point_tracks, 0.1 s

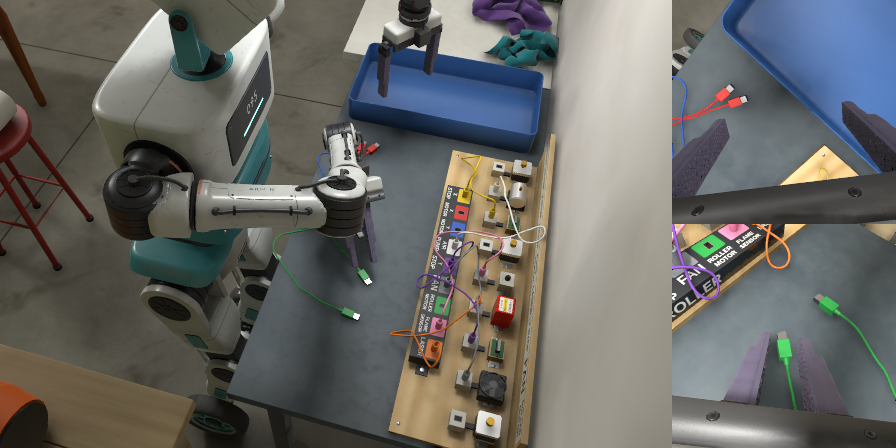R 58 74 1287, 19 97 16, -96 22 -17, 31. L 166 -343 1440, -1 60 80, 81 -46 35, 128. Base. Camera 1124, 1 -60 -80
0: (351.8, 202.6, 1.268)
1: (373.8, 255.0, 1.292)
2: (351.0, 260.5, 1.283)
10: (410.1, 35.8, 1.344)
11: (428.5, 67.0, 1.466)
12: (380.3, 90.5, 1.415)
base: (0.000, 0.000, 0.000)

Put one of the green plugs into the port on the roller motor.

0: (349.6, 204.6, 1.267)
1: (373.2, 256.0, 1.293)
2: (350.8, 262.4, 1.282)
10: (410.1, 36.0, 1.344)
11: (428.5, 67.1, 1.466)
12: (380.1, 90.7, 1.415)
